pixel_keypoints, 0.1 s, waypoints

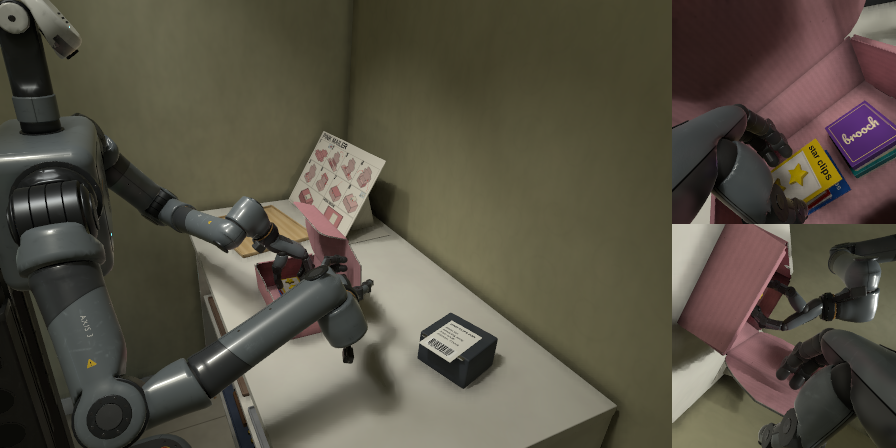R 39 117 980, 59 -18 79, -80 -25 54, 50, tips 17 13 124, 27 80 125, 6 80 124, -16 80 121. L -111 147 1177, -3 91 42, -92 14 -37, 46, tips 16 -15 124, 26 -77 125, 6 -78 124, -15 -77 121. Base. Camera 681, 3 -91 -42

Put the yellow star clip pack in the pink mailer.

R482605499530588501505573498t500500500i500500500m500500500r500500500 L456528506447593508466587504t501484498i499509498m500504499r500503500 B500500500
